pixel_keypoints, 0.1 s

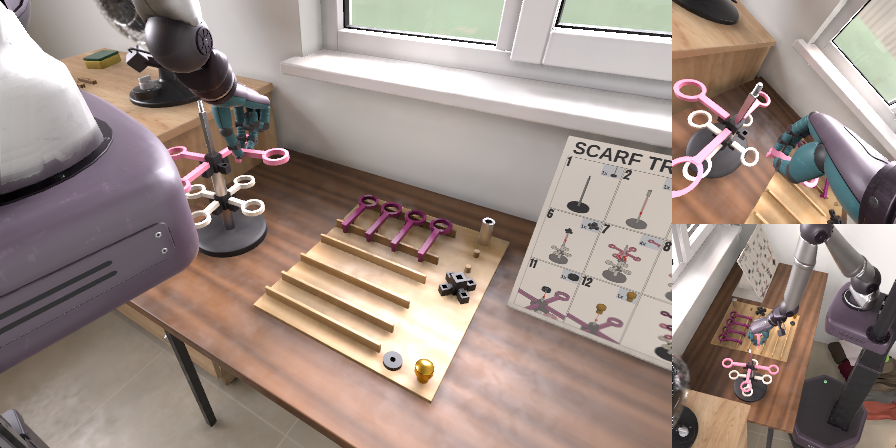R -165 -135 716, 2 78 62, 33 -59 74, 7, tips 15 34 124, 24 56 125, 6 57 125, -10 43 56, -22 42 51. Base. Camera 563, -3 -79 -61

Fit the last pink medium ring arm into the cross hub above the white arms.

R380284560389384558396378549t502514496i498492497m499493497r500500500l501499501 B500500500
